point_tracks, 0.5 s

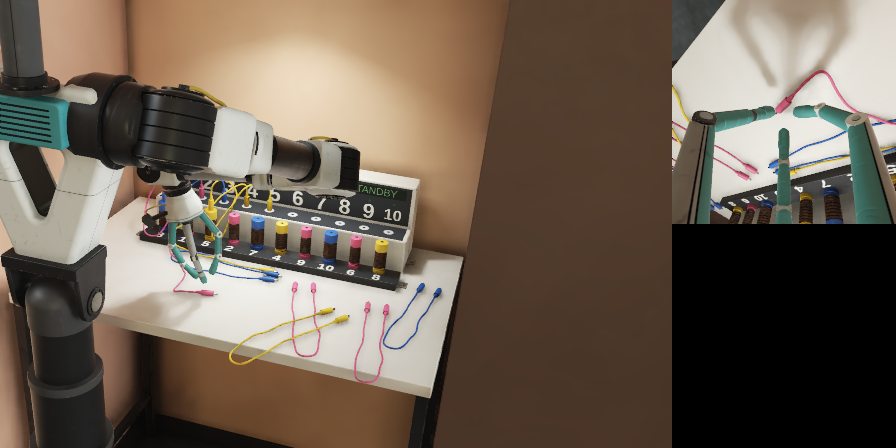R -292 111 1613, 18 88 43, -16 -40 90, 27, tips 0 -20 199, 17 10 200, -17 10 199. Base. Camera 864, 8 -90 -43
0: (187.8, 225.1, 1.561)
1: (202.5, 278.1, 1.592)
2: (202.5, 268.3, 1.633)
3: (0.000, -0.020, 0.199)
4: (0.017, 0.010, 0.200)
5: (-0.017, 0.010, 0.199)
base: (0.000, 0.000, 0.000)

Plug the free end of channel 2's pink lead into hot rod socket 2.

0: (188.6, 231.0, 1.570)
1: (202.2, 284.2, 1.598)
2: (203.8, 274.3, 1.640)
3: (0.000, -0.019, 0.199)
